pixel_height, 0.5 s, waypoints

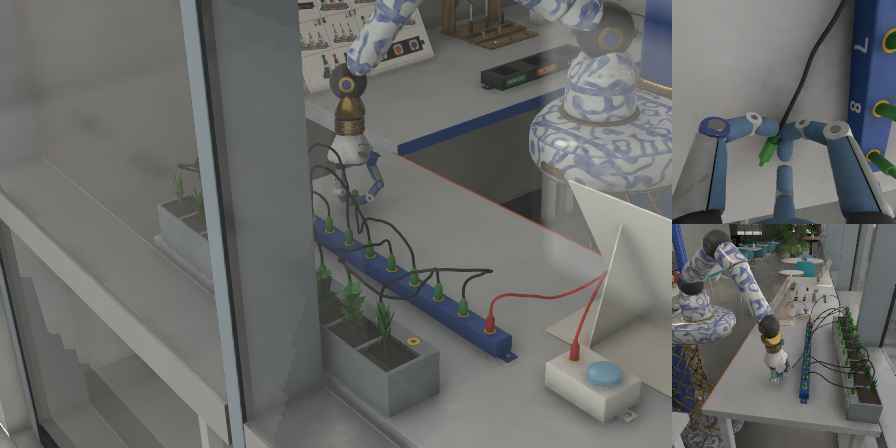R -15 990 1945, -1 98 -18, -100 -1 4, 4, tips 0 -15 133, 2 2 133, -10 7 130. Base. Camera 1013, -2 47 88, 100 5 0

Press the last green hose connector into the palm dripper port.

R381182103500501500496t500507496i491494493m505497497 B500500500
